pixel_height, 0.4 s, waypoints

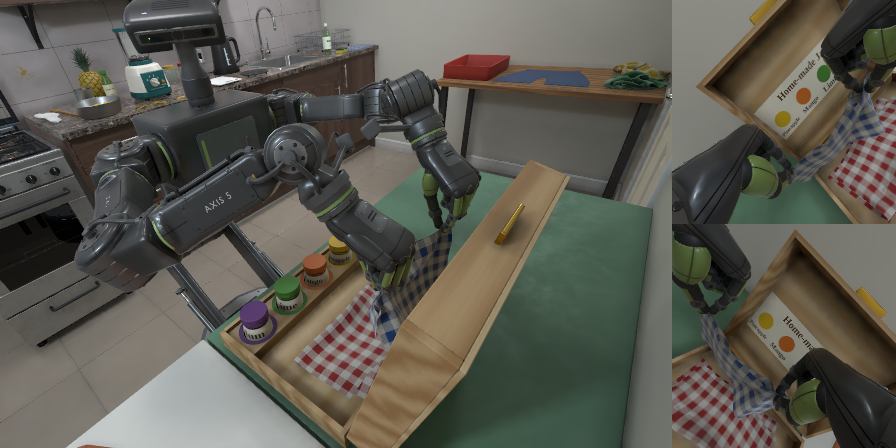R 43 346 351, 0 100 -1, 91 -1 -41, 0, tips 15 37 124, 18 51 124, 6 45 63, -10 43 56, -22 41 51. L 156 345 488, -1 100 0, -58 -1 82, 0, tips 15 -41 123, 17 -54 124, 7 -45 62, -10 -43 56, -22 -42 51. Base. Camera 505, -5 56 83, 100 8 0

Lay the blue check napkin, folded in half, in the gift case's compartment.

R361335137500500500500t502513496i501492497m500500501r500500500l501500500 L426260138499500500500t501489496i502511495m500500501r500500500l501500501 B500500500
